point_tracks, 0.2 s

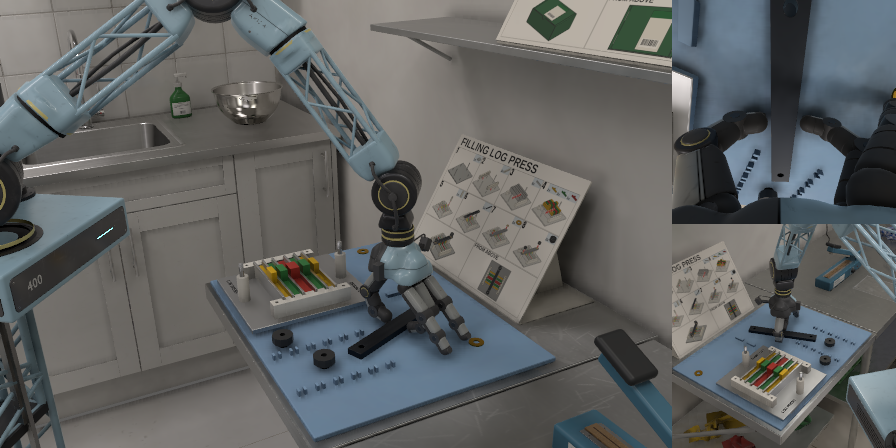R 121 193 1311, 5 93 37, 74 22 -64, 40, tips 0 -33 157, 30 125 157, 0 30 160, -30 124 157. Camera 1489, -4 -93 -37
0: (397.5, 267.4, 1.267)
1: (386.2, 319.4, 1.330)
2: (411.1, 329.1, 1.292)
3: (0.000, -0.033, 0.157)
4: (0.030, 0.125, 0.157)
5: (0.000, 0.030, 0.160)
6: (-0.030, 0.124, 0.157)

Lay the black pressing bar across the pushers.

0: (397.5, 268.5, 1.268)
1: (386.4, 320.4, 1.331)
2: (411.1, 330.1, 1.293)
3: (0.000, -0.032, 0.157)
4: (0.030, 0.124, 0.157)
